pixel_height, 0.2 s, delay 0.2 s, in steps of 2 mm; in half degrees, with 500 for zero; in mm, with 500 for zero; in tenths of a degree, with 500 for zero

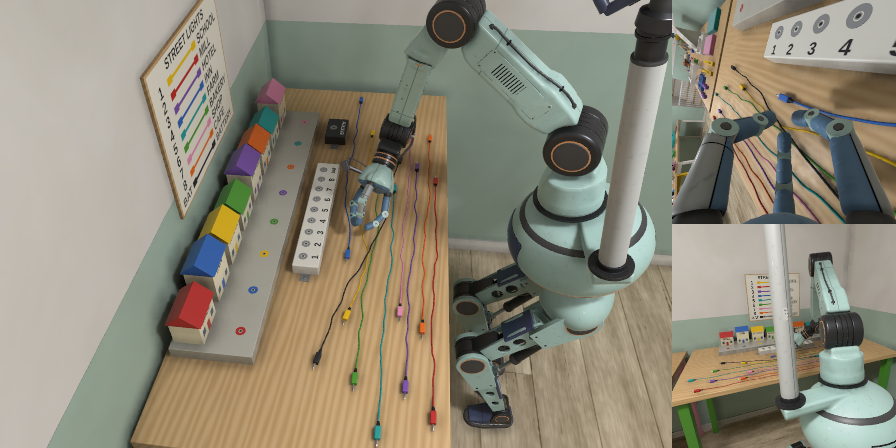R 42 973 1023, -38 57 -73, 25 82 52, 22, tips 0 -19 147, 16 9 147, -16 10 147. Base. Camera 1790, -1 69 72, 100 2 0

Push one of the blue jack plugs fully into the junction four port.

R351237400500471499505t500497500i502502500m498501500 B500500500
